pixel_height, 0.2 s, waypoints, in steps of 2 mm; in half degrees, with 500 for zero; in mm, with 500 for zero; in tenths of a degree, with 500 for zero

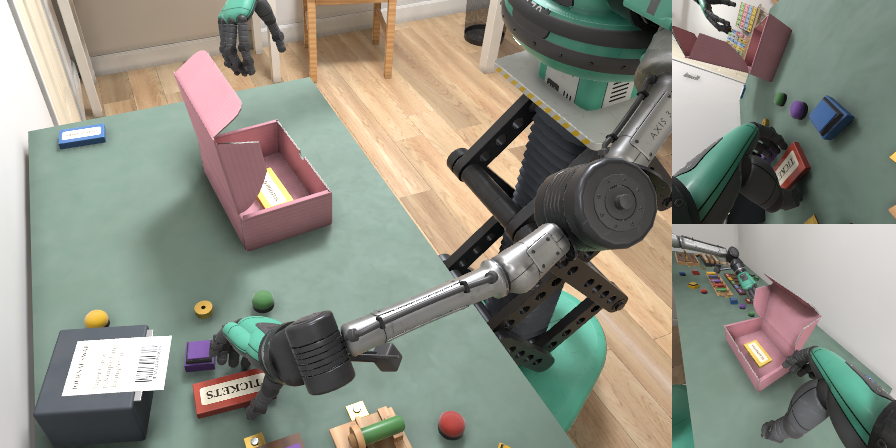R -131 516 1009, 32 93 -20, -52 0 -85, 84, tips 15 -3 124, 21 96 126, 4 96 125, -13 97 122, -28 97 106. L -113 665 424, -41 90 -12, 28 0 -96, 60, tips 15 -9 124, 21 -84 125, 4 -84 125, -13 -85 122, -27 -87 110. Base. Camera 1482, 0 68 74, 100 0 0

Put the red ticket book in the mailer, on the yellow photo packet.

R263056483500500500499t500500500i500500500m500500500r500500500l500500500 L247385405500500500500t500500500i500500500m500500500l500499500 B500500500
